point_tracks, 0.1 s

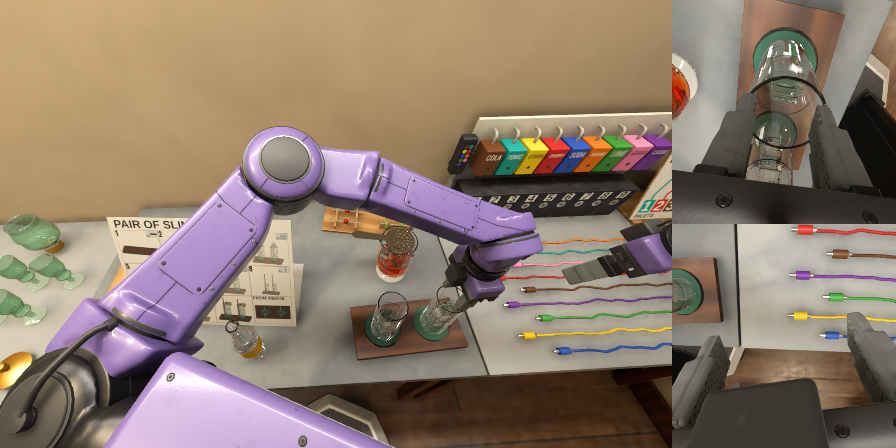R 472 81 473, -7 41 91, 97 -20 16, 94. L 253 150 554, 0 63 78, 11 78 -62, 42. Base. Head 20 51. Camera 1537, 0 -63 -78
0: (679.6, 245.6, 0.364)
1: (569.9, 275.0, 0.464)
2: (620.4, 260.7, 0.483)
10: (479.0, 265.4, 0.460)
11: (460.5, 308.0, 0.535)
12: (449.0, 280.2, 0.573)
base: (0.000, 0.000, 0.000)
head: (0.348, 0.889)

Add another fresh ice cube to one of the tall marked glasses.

0: (679.8, 245.7, 0.364)
1: (570.0, 275.2, 0.464)
2: (620.6, 260.7, 0.482)
10: (478.1, 252.5, 0.457)
11: (459.5, 297.2, 0.531)
12: (448.0, 270.0, 0.570)
head: (0.346, 0.889)
